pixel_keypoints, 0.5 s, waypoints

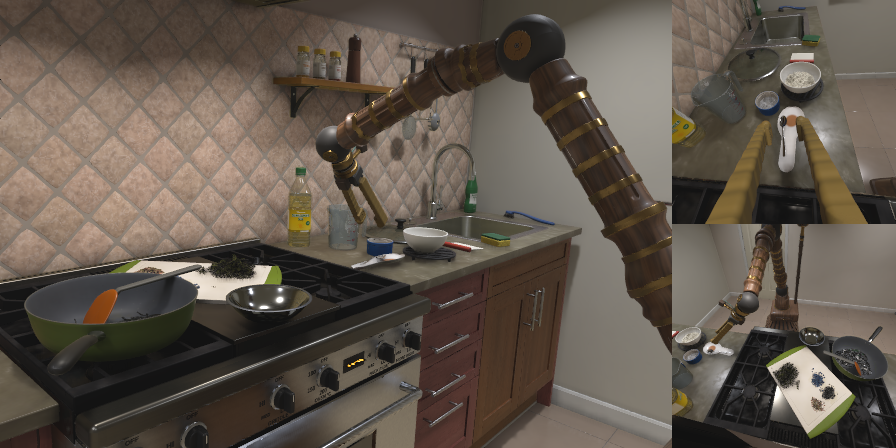R 105 -19 1675, 35 60 72, 84 14 -52, 50. Camera 453, 4 -98 -19

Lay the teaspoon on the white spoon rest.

done
